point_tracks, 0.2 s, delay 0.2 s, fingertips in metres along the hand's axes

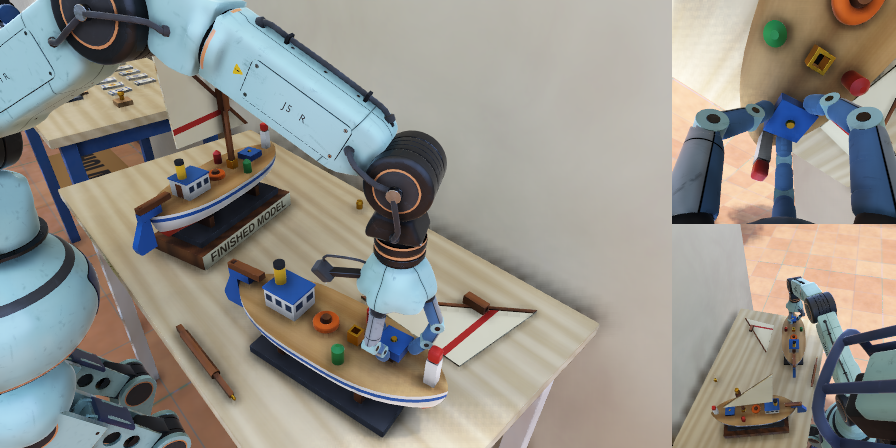R 74 157 617, 1 83 56, 61 -45 65, 36, tips 0 -19 146, 26 15 147, -25 15 147. Base. Camera 614, -1 -82 -57
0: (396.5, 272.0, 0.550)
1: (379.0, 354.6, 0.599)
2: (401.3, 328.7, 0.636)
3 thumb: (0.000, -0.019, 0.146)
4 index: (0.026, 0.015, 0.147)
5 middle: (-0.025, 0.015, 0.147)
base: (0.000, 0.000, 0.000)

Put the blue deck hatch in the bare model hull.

0: (393.1, 281.1, 0.550)
1: (380.4, 357.7, 0.607)
2: (396.9, 337.8, 0.633)
3 thumb: (0.000, -0.012, 0.144)
4 index: (0.014, 0.010, 0.143)
5 middle: (-0.014, 0.009, 0.142)
